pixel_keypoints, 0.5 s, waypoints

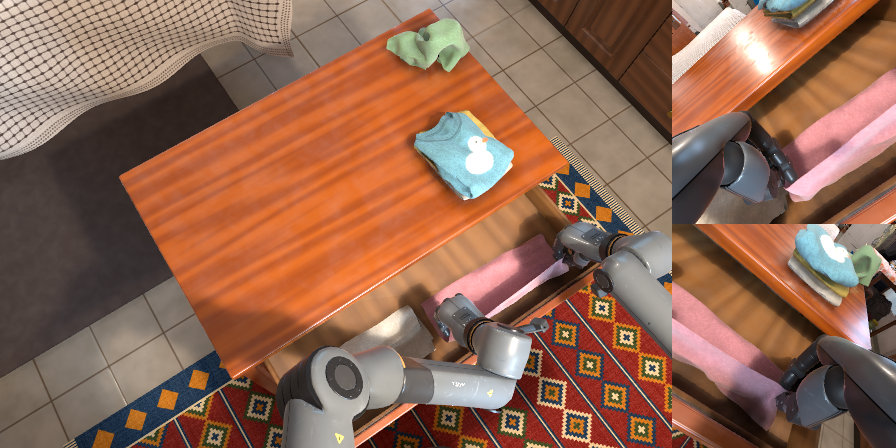R 476 74 1143, 9 46 89, -52 -74 43, 0, tips 15 48 120, 24 55 125, 6 56 124, -13 49 121. L 245 201 1096, 9 45 89, 52 74 -43, 0, tips 11 -53 118, 23 -43 121, 6 -61 127, -13 -48 121. Base. Camera 1834, -1 -36 -93

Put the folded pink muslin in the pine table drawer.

R742513509726553510720542509t505522488i498481491m500491496r500500500 L626619508621651510615639509t509484491i500508495m500516492r500500500 B500500500
